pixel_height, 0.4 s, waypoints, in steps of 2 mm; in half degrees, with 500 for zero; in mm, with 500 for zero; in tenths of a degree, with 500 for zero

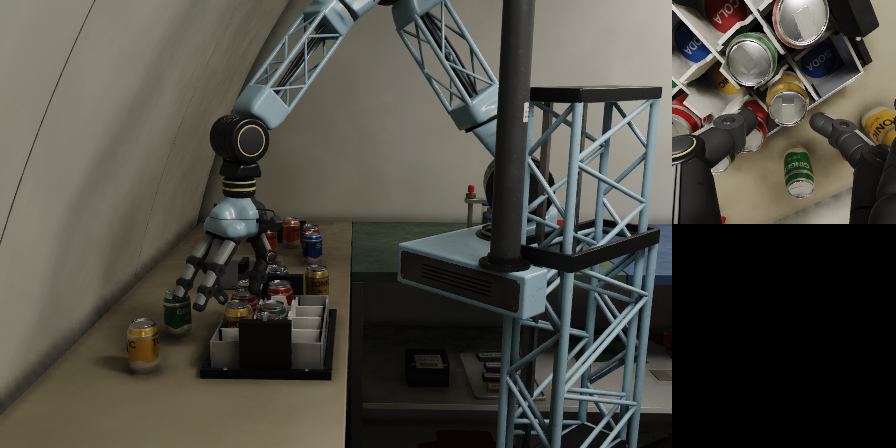R -180 393 1223, -3 100 -1, -67 -3 -74, 53, tips 0 -39 176, 30 111 168, 0 37 178, -30 110 168. Base. Camera 1362, 0 22 98, 100 0 0

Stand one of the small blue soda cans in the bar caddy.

R242270493500504499501t500499500i500514489m500501500r500514489 B500500500
